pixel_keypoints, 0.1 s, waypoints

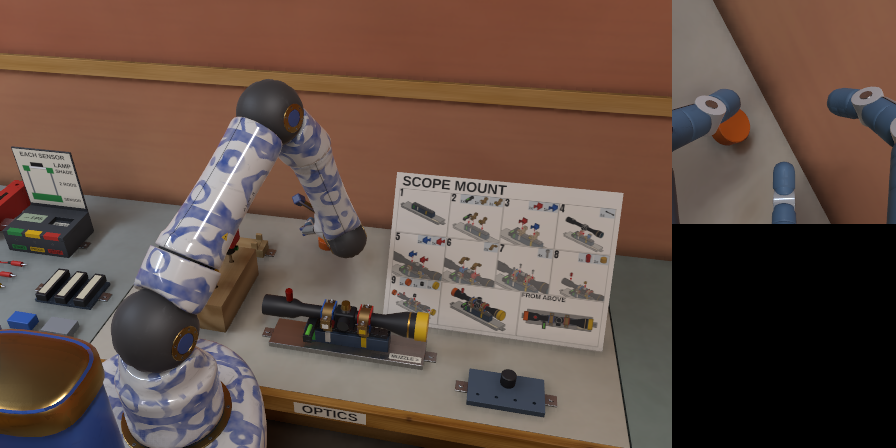R -16 -25 1416, -14 -20 97, 89 -46 3, 68, tips 0 -42 146, 37 21 147, -36 21 146. Base. Camera 915, -3 -82 -57

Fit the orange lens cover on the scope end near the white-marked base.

R500509521474504519510471517t500499500i500500499m500500500 B500500500
